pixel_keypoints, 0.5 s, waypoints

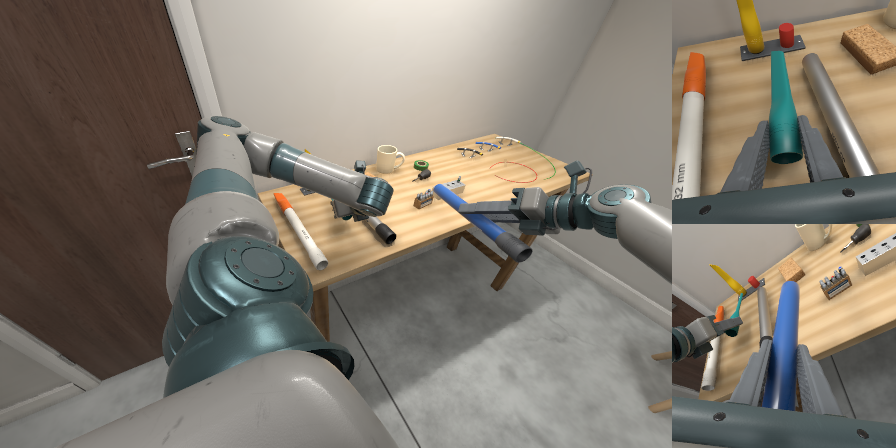R 327 -29 658, -54 -3 84, 77 38 51, 31. L 23 -46 834, -23 5 97, 94 -25 23, 35. Camera 1394, 0 -76 -65

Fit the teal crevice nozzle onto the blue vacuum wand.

R686481500629479512633483488 L556436468560430460548446487
